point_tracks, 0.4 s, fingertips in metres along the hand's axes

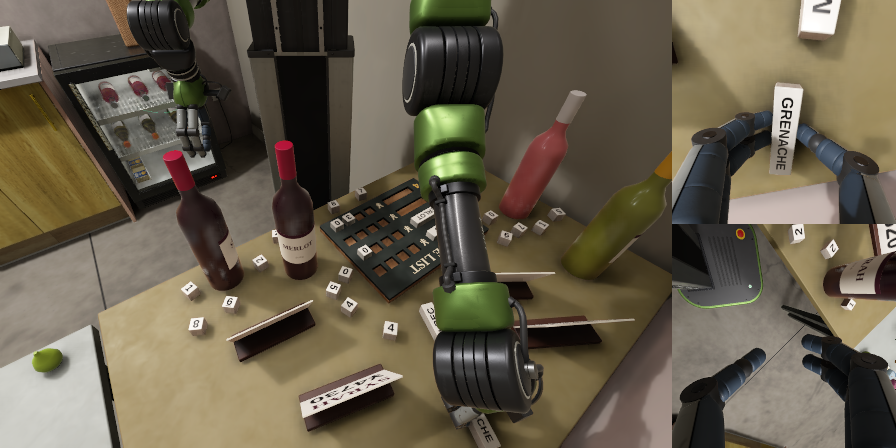R -303 -173 694, 0 89 45, 0 45 -89, 37, tips 0 -28 146, 12 26 146, -12 26 146. L 213 286 481, 0 70 71, 96 -19 19, 22, tips 0 20 146, 12 -19 147, -12 -19 147. Base. Camera 1389, -1 -70 -72
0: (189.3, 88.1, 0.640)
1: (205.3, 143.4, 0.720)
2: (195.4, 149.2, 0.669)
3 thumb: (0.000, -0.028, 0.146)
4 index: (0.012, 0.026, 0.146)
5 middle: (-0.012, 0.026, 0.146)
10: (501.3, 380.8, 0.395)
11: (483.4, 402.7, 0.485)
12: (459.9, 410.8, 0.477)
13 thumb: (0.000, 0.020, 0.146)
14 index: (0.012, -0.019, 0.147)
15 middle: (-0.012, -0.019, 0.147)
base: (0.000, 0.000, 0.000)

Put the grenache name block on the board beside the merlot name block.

0: (189.5, 88.1, 0.641)
1: (205.4, 143.4, 0.720)
2: (195.4, 149.2, 0.669)
4 index: (0.012, 0.027, 0.147)
5 middle: (-0.012, 0.027, 0.147)
10: (495.9, 357.4, 0.388)
11: (474.2, 386.7, 0.474)
12: (459.0, 387.9, 0.473)
13 thumb: (0.000, 0.002, 0.138)
14 index: (0.012, -0.004, 0.141)
15 middle: (-0.012, -0.003, 0.141)
